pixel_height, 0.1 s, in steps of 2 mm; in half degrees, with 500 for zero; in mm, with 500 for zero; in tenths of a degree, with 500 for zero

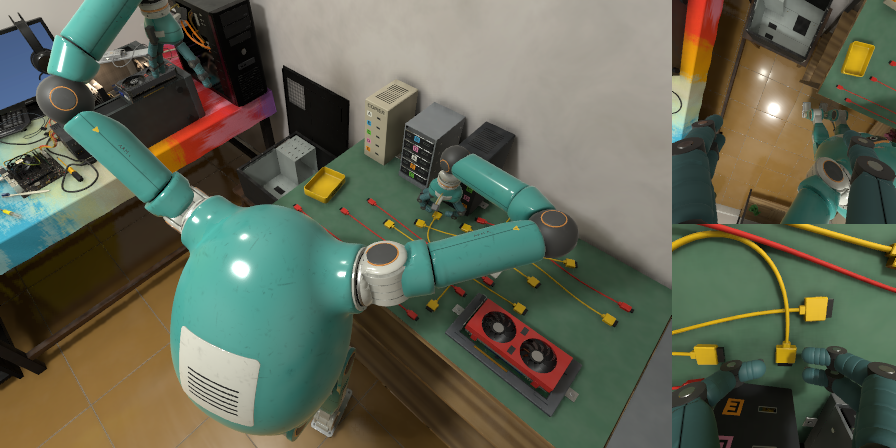R 269 896 736, 1 99 11, -87 -4 49, 34, tips 0 -26 129, 12 25 130, -12 25 131. L -400 502 867, 0 100 0, 91 0 -41, 126, tips 0 75 145, 12 -74 147, -12 -74 147. Base. Camera 1722, -3 79 62, 100 4 0

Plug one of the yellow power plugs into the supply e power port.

R437211415500506495500t500500501i500500500m500500500 L180075610
